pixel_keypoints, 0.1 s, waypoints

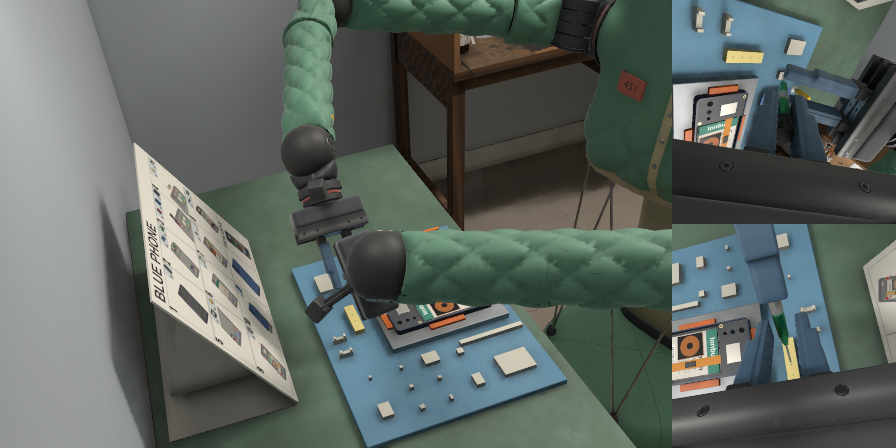R 16 85 1077, 29 95 -13, -95 26 -19, 21. L 26 85 1035, -15 17 98, -37 -92 10, 12. Camera 829, -10 -80 -60

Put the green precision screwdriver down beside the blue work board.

R488472500523577500498588500 L532572500514575500518593501
